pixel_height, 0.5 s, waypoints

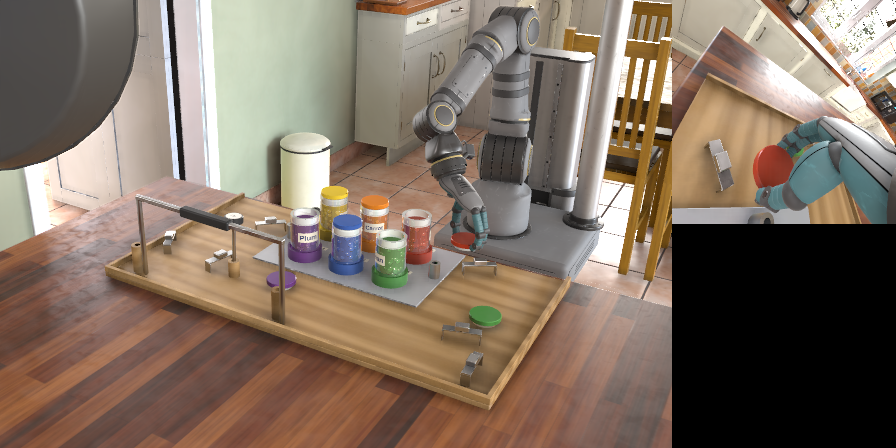R 244 607 1259, 0 100 0, 47 0 -88, 47, tips 13 9 104, 20 68 105, 5 69 105. Base. Camera 705, 1 42 91, 100 -2 0

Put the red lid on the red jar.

R437208133500546500485t501518497i499490499m500491498 B500500500
